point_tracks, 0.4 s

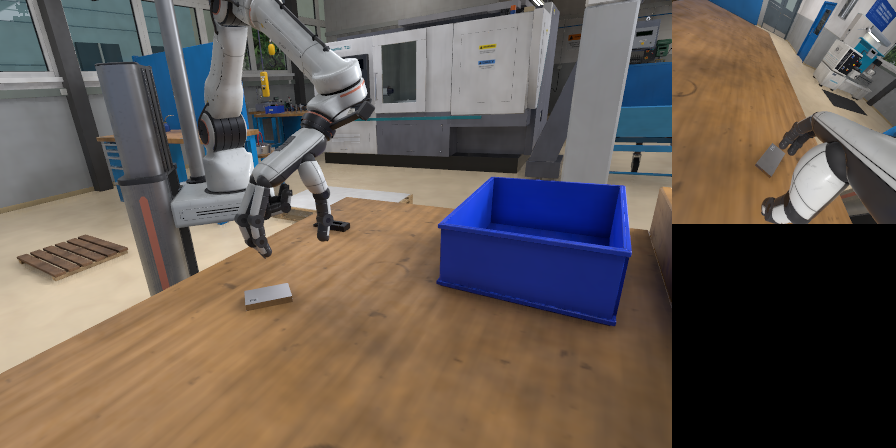R -76 25 664, 11 96 24, -90 20 -39, 90, tips 21 11 177, 34 122 178, 9 122 178, -14 57 93, -30 56 84. Camera 346, -7 -94 -34
0: (282.9, 170.3, 0.635)
1: (320.6, 230.8, 0.686)
2: (262.7, 244.0, 0.643)
3: (0.021, 0.011, 0.177)
4: (0.034, 0.122, 0.178)
5: (0.009, 0.122, 0.178)
6: (-0.014, 0.057, 0.093)
7: (-0.030, 0.056, 0.084)

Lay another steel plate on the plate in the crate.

0: (254.1, 190.3, 0.631)
1: (292.1, 249.9, 0.685)
2: (231.0, 259.2, 0.659)
3: (0.021, 0.010, 0.177)
4: (0.034, 0.123, 0.178)
